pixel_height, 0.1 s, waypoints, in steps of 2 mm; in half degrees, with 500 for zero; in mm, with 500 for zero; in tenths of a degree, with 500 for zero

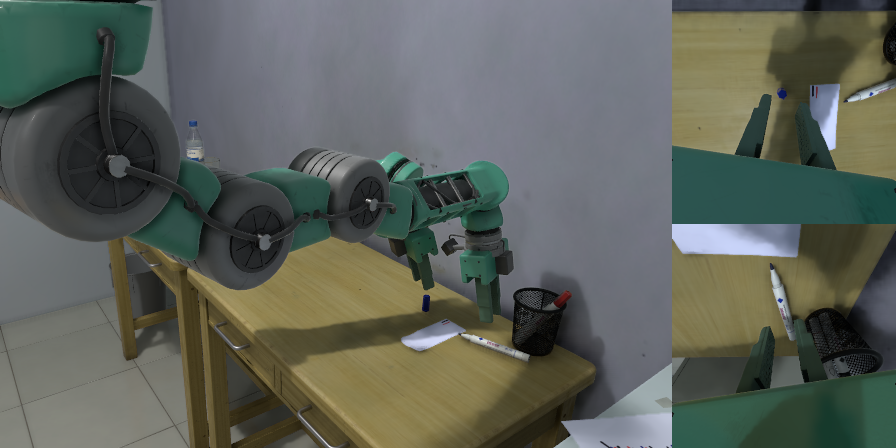R 293 504 867, 17 98 -13, 59 0 80, 27. L 192 502 1000, 30 95 11, 34 0 -94, 32. Base. Camera 1287, 1 35 94, 100 -2 0

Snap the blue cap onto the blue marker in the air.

R489326383 L423290383499500500500 B500499500
